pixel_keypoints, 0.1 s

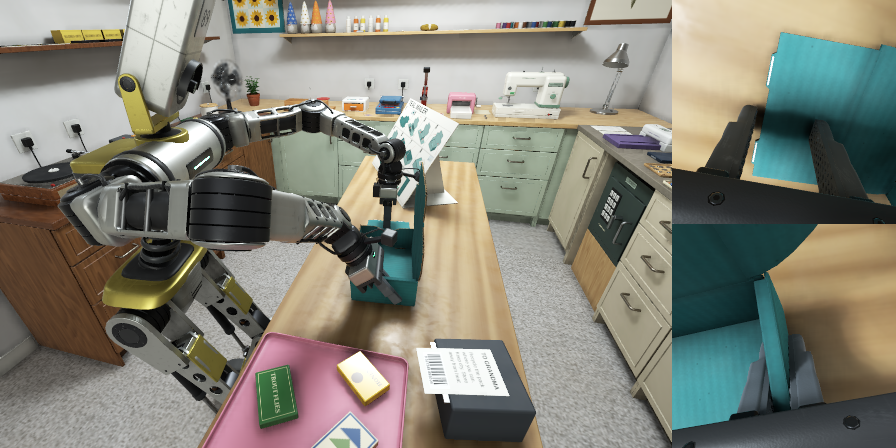R 125 150 704, 64 72 29, -17 50 -85, 9. L 153 -11 996, 2 90 44, -18 44 -88, 44. Base. Camera 514, -2 -86 -51

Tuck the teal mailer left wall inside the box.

R523551508558602502557613510 L552440494549503498550492490 B500500500
